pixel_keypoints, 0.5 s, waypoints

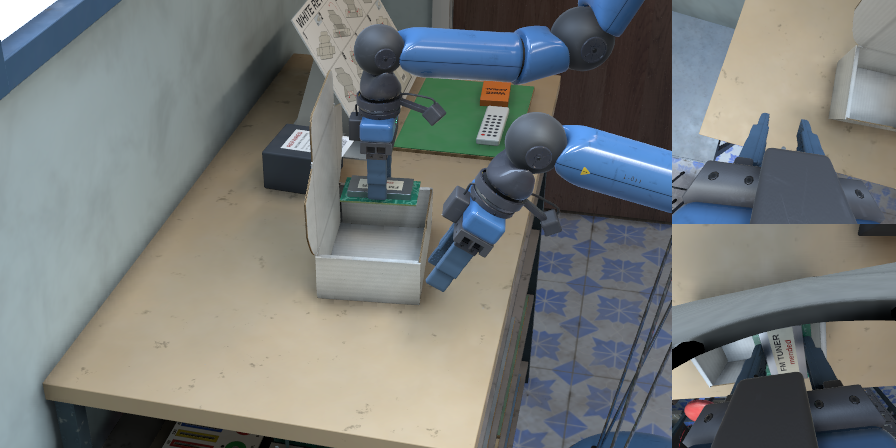R 69 -66 1767, 2 86 52, 15 -52 84, 52. L 139 60 1490, -48 72 51, 13 -51 85, 40. Base. Camera 976, -2 -86 -52

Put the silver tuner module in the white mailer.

R541368512540484513544453510 L652467500 B500500500
